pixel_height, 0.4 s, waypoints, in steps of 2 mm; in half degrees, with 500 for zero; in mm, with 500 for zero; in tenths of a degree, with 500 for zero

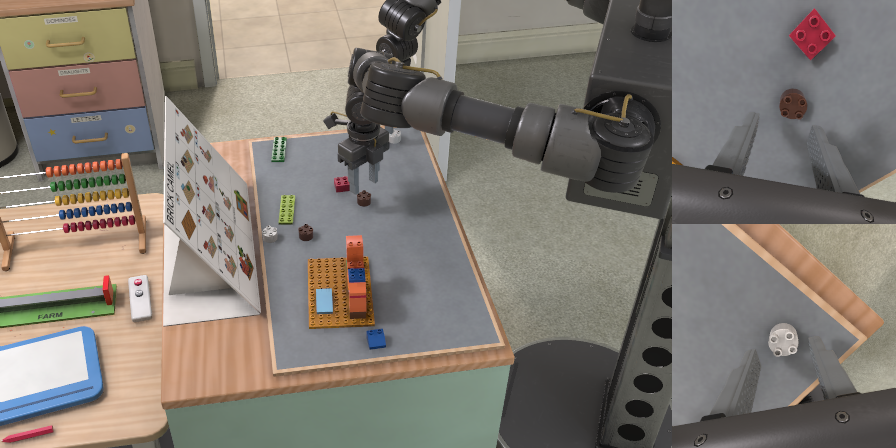R 119 1173 1733, 0 100 0, 51 0 86, 48. L 38 1157 1477, 1 100 0, 74 0 67, 48. Base. Camera 2035, -1 65 76, 100 2 0

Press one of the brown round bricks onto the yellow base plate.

R394122431 L363183432500496501500 B500500500
